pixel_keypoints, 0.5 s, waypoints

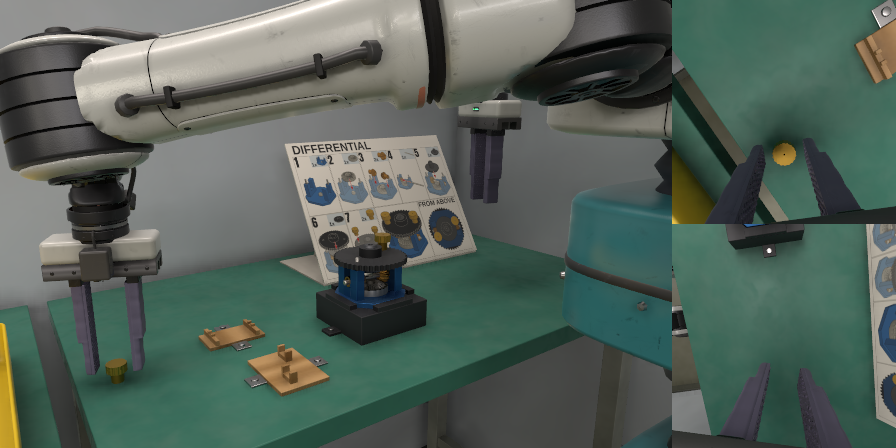R 268 -54 960, 1 97 23, -29 -21 93, 32. L -283 175 681, 1 97 23, 98 -5 17, 44. Base. Camera 351, -1 -97 -23

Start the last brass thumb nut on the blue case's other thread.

R649354500 L273559498291691493274694504 B500500500
